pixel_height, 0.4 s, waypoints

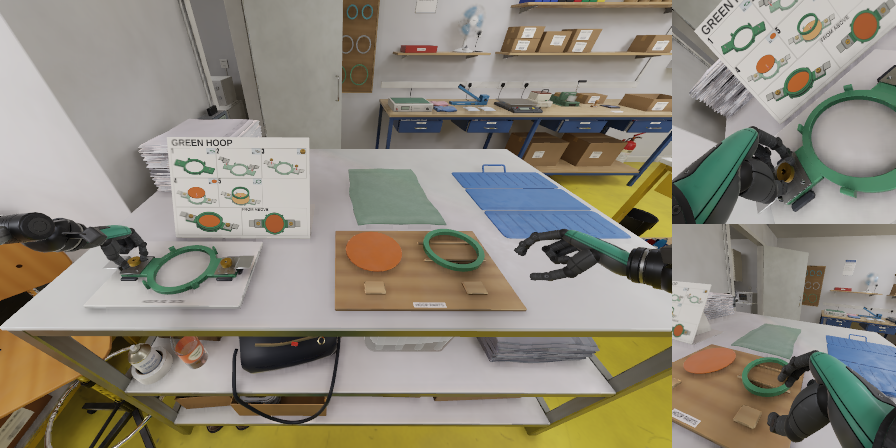R 412 376 345, -58 79 21, 0 -26 97, 44, tips 15 17 124, 24 76 125, 6 76 125, -10 41 66, -21 39 60. L -516 450 418, 0 100 1, -8 1 -100, 3, tips 1 -34 124, 27 -60 125, 7 -44 70, -10 -42 62, -21 -41 56. Base. Head 0 38. Camera 497, 0 62 79, 100 0 0

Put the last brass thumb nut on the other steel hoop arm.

R529261121t499500500i500501500m500500500r500500499l500500499 L133260047500500500507t501505500i502494500m500500500r500500499l500500500 B500500500
